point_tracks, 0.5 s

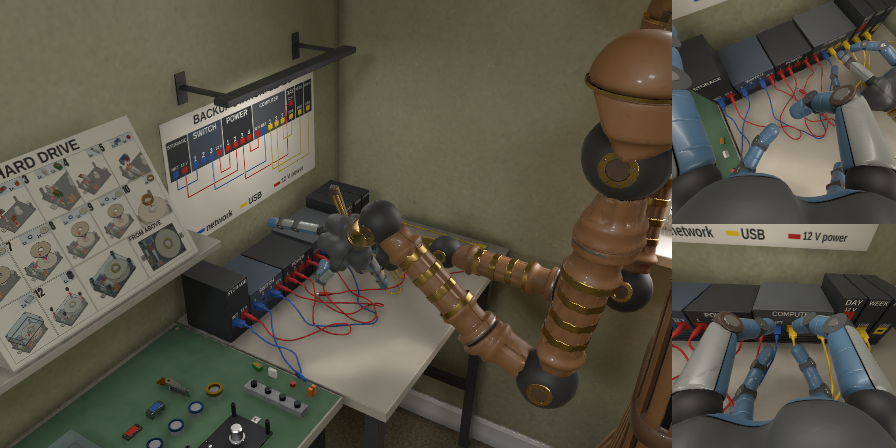R 40 48 1780, -82 -7 57, 52 31 79, 42, tips 0 -31 179, 30 0 179, 0 31 178, -36 0 179. L -21 71 1484, -37 27 89, 37 -83 41, 28, tips 0 24 163, 146 0 157, 0 -24 163, -146 0 157. Base. Camera 1011, 0 -87 -49
0: (388.0, 244.8, 1.713)
1: (343.9, 237.3, 1.756)
2: (355.4, 244.0, 1.805)
3: (0.000, -0.031, 0.179)
4: (0.030, 0.000, 0.179)
5: (0.000, 0.031, 0.178)
6: (-0.036, 0.000, 0.179)
10: (346.1, 241.5, 1.377)
11: (329.8, 245.5, 1.493)
12: (321.8, 263.6, 1.474)
13: (0.000, 0.024, 0.163)
14: (0.146, 0.000, 0.157)
15: (0.000, -0.024, 0.163)
16: (-0.146, 0.000, 0.157)
base: (0.000, 0.000, 0.000)

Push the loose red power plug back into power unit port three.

0: (409.3, 199.3, 1.772)
1: (366.4, 199.4, 1.822)
2: (378.9, 207.4, 1.868)
4: (0.031, 0.000, 0.178)
6: (-0.032, 0.000, 0.179)
10: (346.1, 241.4, 1.378)
11: (329.8, 245.4, 1.494)
12: (321.8, 263.5, 1.475)
14: (0.145, 0.000, 0.158)
16: (-0.146, 0.000, 0.158)
